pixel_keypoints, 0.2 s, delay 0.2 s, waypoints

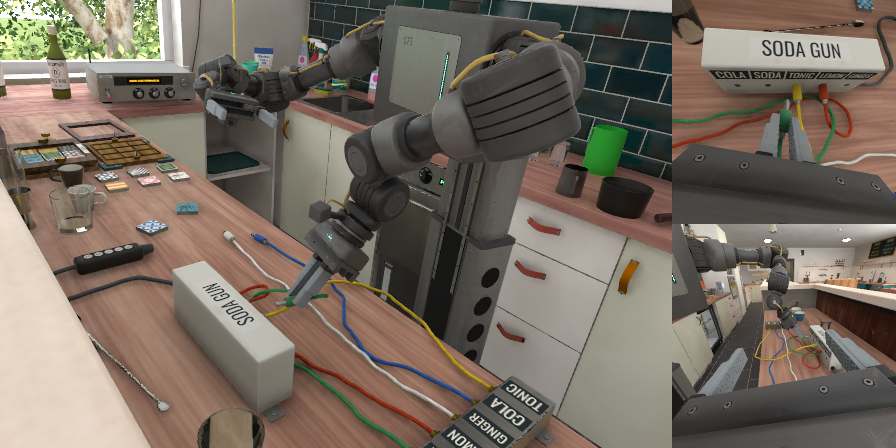R -187 -225 1013, 54 47 -70, -79 -1 -61, 110. L -59 114 764, -61 78 8, -43 -42 79, 14. Camera 526, 9 -90 -43

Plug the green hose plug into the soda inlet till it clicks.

R391317501438348501384334501 L498552508455641482461651500
